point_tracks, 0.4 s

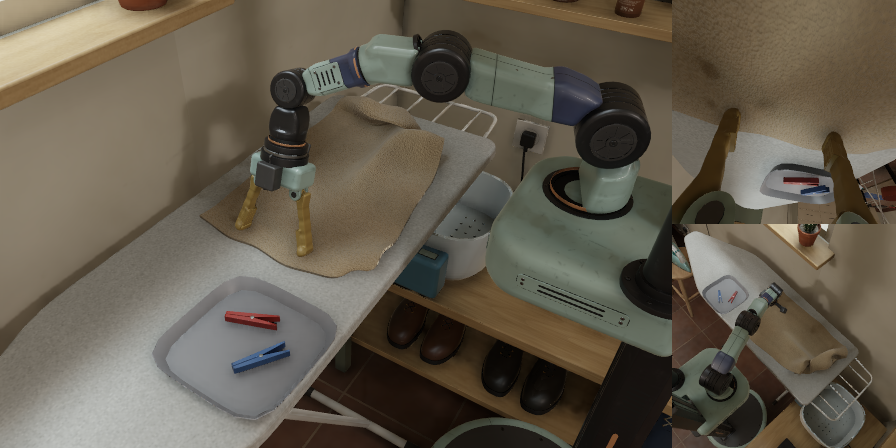R -95 16 915, -17 90 40, 85 34 -41, 100. Camera 1492, 0 -77 -64
0: (283.3, 158.7, 0.867)
1: (241.8, 220.0, 0.939)
2: (305.5, 247.2, 0.890)

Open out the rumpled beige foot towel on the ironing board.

0: (279.4, 162.9, 0.869)
1: (233.7, 226.7, 0.929)
2: (299.4, 252.7, 0.883)
